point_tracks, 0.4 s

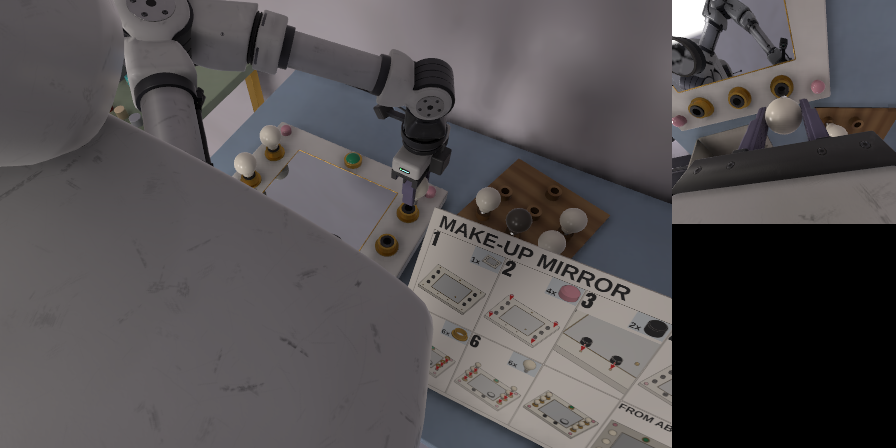R 143 -64 835, 6 54 84, 55 -72 43, 43. Base. Camera 787, -6 -55 -83
0: (421.5, 140.3, 0.735)
1: (406.4, 199.3, 0.822)
2: (423.3, 175.0, 0.849)
base: (0.000, 0.000, 0.000)

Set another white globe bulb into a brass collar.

0: (416.2, 144.7, 0.747)
1: (402.4, 201.6, 0.835)
2: (418.2, 179.0, 0.860)
